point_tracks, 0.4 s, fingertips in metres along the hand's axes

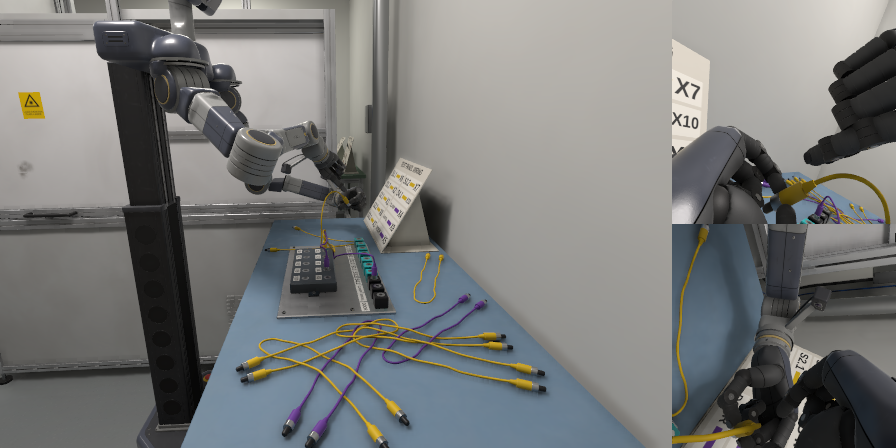R 19 -118 1182, 65 71 28, -14 -26 96, 13, tips 15 27 124, 16 66 125, 6 44 75, -10 40 66, -21 39 59. L 39 -60 1189, -22 47 -85, -81 39 43, 2, tips 17 -34 106, 18 -58 108, 7 -45 62, -10 -43 55, -22 -42 50. Base. Camera 405, -1 -96 -26
0: (316.0, 158.0, 1.148)
1: (341.6, 187.2, 1.167)
2: (340.1, 185.5, 1.198)
3 thumb: (0.015, 0.027, 0.124)
4 index: (0.016, 0.066, 0.125)
5 middle: (0.006, 0.044, 0.075)
6 ring: (-0.010, 0.040, 0.066)
7 little: (-0.021, 0.039, 0.059)
10: (353.7, 189.6, 1.291)
11: (344.3, 205.7, 1.193)
12: (350.0, 202.9, 1.184)
13 thumb: (0.017, -0.034, 0.106)
14 index: (0.018, -0.058, 0.108)
15 middle: (0.007, -0.045, 0.062)
16 ring: (-0.010, -0.043, 0.055)
17 little: (-0.022, -0.042, 0.050)
base: (0.000, 0.000, 0.000)

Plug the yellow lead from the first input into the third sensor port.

0: (316.1, 159.9, 1.146)
1: (342.1, 188.7, 1.167)
2: (340.4, 186.9, 1.198)
4 index: (0.015, 0.067, 0.125)
6 ring: (-0.010, 0.040, 0.065)
10: (353.7, 189.5, 1.291)
11: (344.5, 205.6, 1.193)
12: (349.8, 203.0, 1.184)
13 thumb: (0.018, -0.040, 0.104)
14 index: (0.019, -0.051, 0.104)
